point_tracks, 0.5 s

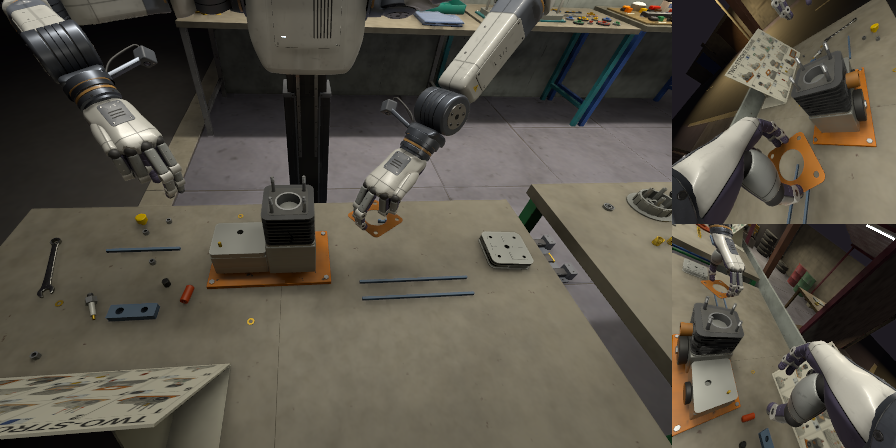R -293 -72 540, 8 77 64, 76 37 -54, 51, tips 15 13 125, 24 80 126, 6 80 126, -10 40 66, -21 40 60. L 80 -22 640, -8 73 68, 75 -41 52, 66, tips 15 -5 124, 24 -85 126, 7 -88 126, -10 -42 56, -22 -42 51. Base. Camera 626, 5 -69 -72
0: (128.2, 111.1, 0.464)
1: (153.9, 174.9, 0.559)
2: (173.3, 187.3, 0.521)
3: (0.015, 0.013, 0.125)
4: (0.024, 0.080, 0.126)
5: (0.006, 0.080, 0.126)
6: (-0.010, 0.040, 0.066)
7: (-0.021, 0.040, 0.060)
10: (385.8, 161.2, 0.559)
11: (388.9, 204.3, 0.663)
12: (359.6, 220.9, 0.618)
13: (0.015, -0.005, 0.124)
14: (0.024, -0.085, 0.126)
15: (0.007, -0.088, 0.126)
16: (-0.010, -0.042, 0.056)
17: (-0.022, -0.042, 0.051)
base: (0.000, 0.000, 0.000)

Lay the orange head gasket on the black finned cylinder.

0: (128.4, 111.2, 0.464)
1: (154.1, 175.0, 0.560)
2: (173.3, 187.3, 0.521)
5: (0.006, 0.080, 0.125)
7: (-0.022, 0.040, 0.059)
10: (345.8, 118.2, 0.504)
11: (356.5, 175.2, 0.600)
12: (321.7, 182.6, 0.576)
13: (0.016, -0.017, 0.124)
14: (0.024, -0.079, 0.125)
15: (0.006, -0.082, 0.125)
16: (-0.011, -0.042, 0.056)
17: (-0.021, -0.041, 0.051)
